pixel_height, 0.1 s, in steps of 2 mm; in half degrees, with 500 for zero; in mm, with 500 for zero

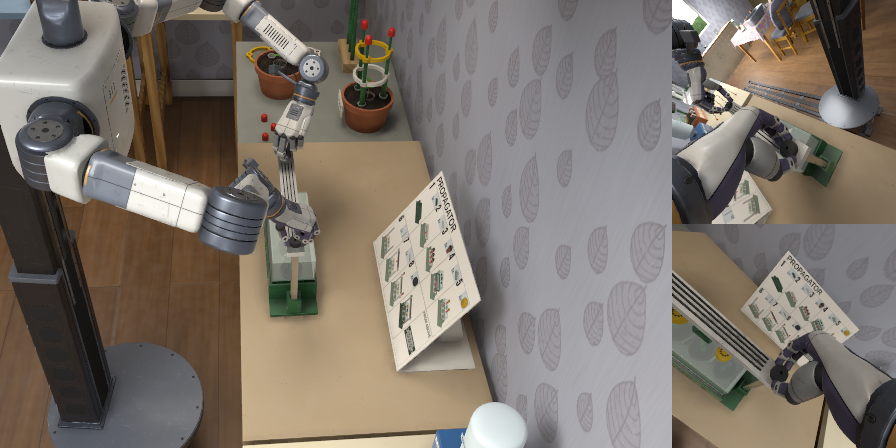R -10 1258 1197, -1 100 1, 96 0 28, 21, tips 15 27 125, 25 63 126, 6 64 125, -10 43 56, -22 42 51. L -45 1259 1509, -1 100 0, 44 0 90, 21, tips 16 -29 124, 24 -65 125, 6 -64 125, -10 -42 56, -22 -42 51. Camera 2295, 5 71 70, 100 -7 0

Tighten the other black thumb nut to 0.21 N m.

R295238518500555500485t504522493i498488496m500491496r500499500l501500500 L285150518500553500485t501483495i499510497m500507498r500500501l500500500
